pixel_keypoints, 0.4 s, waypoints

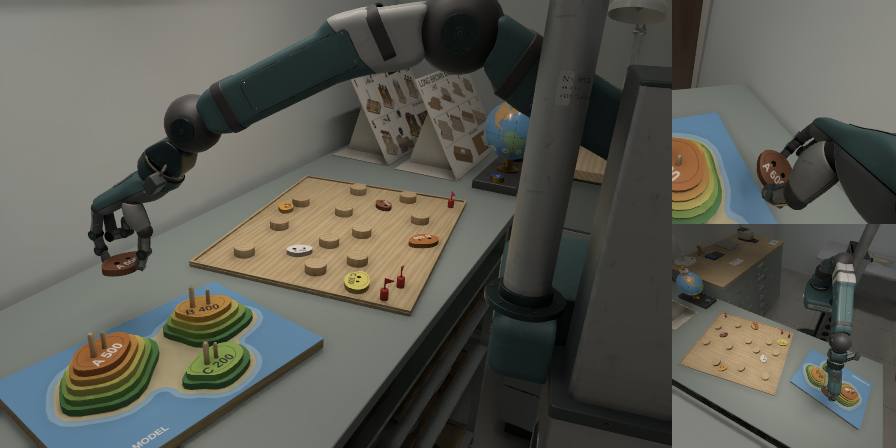R -312 50 854, -6 94 33, -95 -15 26, 27, tips 15 18 124, 16 75 125, 6 45 63. Base. Camera 541, 3 -91 -40

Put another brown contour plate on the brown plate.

R282431500296551502278546498t501522495i502478495m500500500 B500500587
